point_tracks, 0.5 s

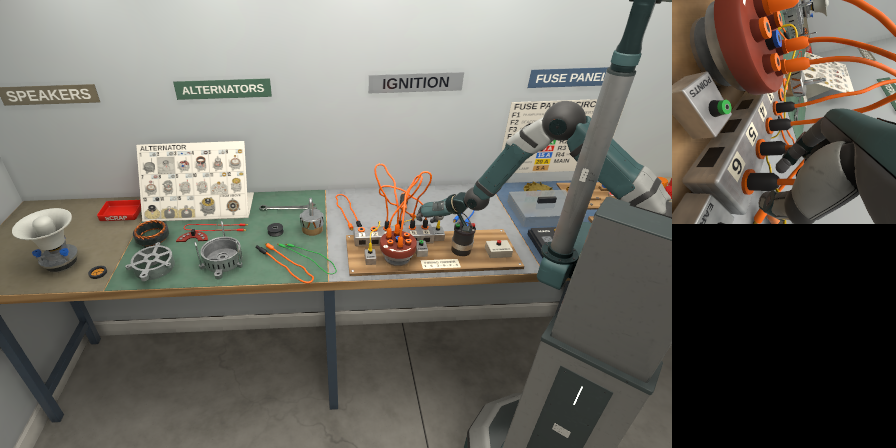R 323 -15 1625, -2 32 95, -99 -14 3, 13, tips 15 27 124, 15 68 126, 7 43 72. Base. Camera 1895, -2 -81 -58
0: (433.4, 206.8, 1.512)
1: (430.5, 219.4, 1.625)
2: (421.2, 218.1, 1.626)
3: (0.015, 0.027, 0.124)
4: (0.015, 0.068, 0.126)
5: (0.007, 0.043, 0.072)
base: (0.000, 0.000, 0.000)

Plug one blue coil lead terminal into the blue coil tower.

0: (444.6, 201.5, 1.476)
1: (440.4, 213.4, 1.591)
2: (431.7, 212.4, 1.591)
3: (0.015, 0.029, 0.125)
4: (0.015, 0.065, 0.126)
5: (0.007, 0.043, 0.074)
base: (0.000, 0.000, -0.001)
